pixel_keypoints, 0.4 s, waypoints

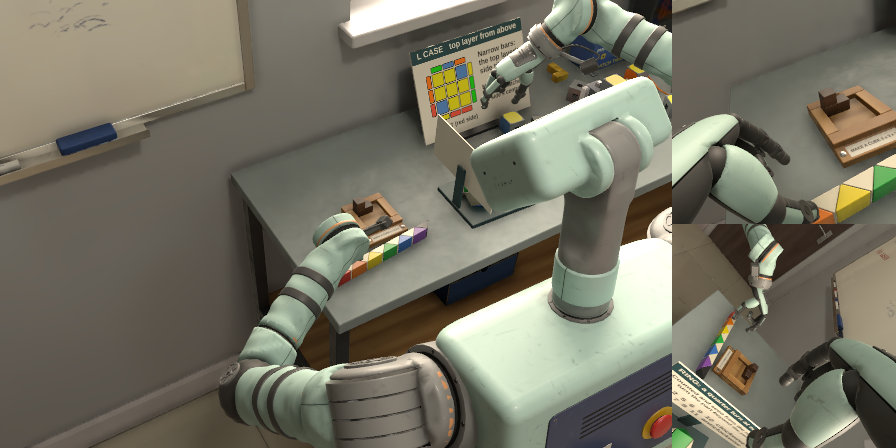R 294 -220 1362, -11 58 81, -95 18 -26, 32, tips 13 9 105, 13 70 105, 5 37 63. L 26 44 1420, 38 45 81, 60 55 -58, 27, tips 13 -12 105, 13 -66 105, 6 -37 62. Base. Camera 1850, 0 -71 -71

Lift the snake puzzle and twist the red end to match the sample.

R684244498684313499655325501t500500500i500500500m500499500 L505494501534550500517525502t500500500i500500500m500500500 B500500500
